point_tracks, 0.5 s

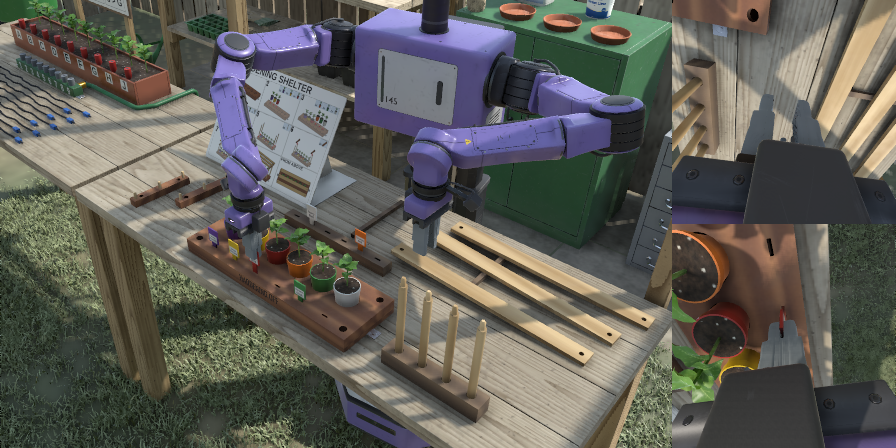R -180 59 1485, 1 81 58, -68 44 -59, 2. L 176 40 1357, 1 81 58, 67 -44 60, 22. Base. Camera 1008, -1 -81 -58
0: (247.5, 204.5, 1.415)
1: (256.0, 248.0, 1.492)
2: (248.5, 252.6, 1.479)
10: (428.2, 192.6, 1.287)
11: (430.0, 238.5, 1.370)
12: (417.5, 248.1, 1.345)
base: (0.000, 0.000, 0.000)

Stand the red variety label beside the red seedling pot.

0: (248.0, 210.2, 1.423)
1: (256.1, 253.4, 1.499)
2: (249.2, 257.7, 1.487)
10: (428.2, 192.6, 1.287)
11: (430.0, 238.6, 1.370)
12: (417.5, 248.2, 1.345)
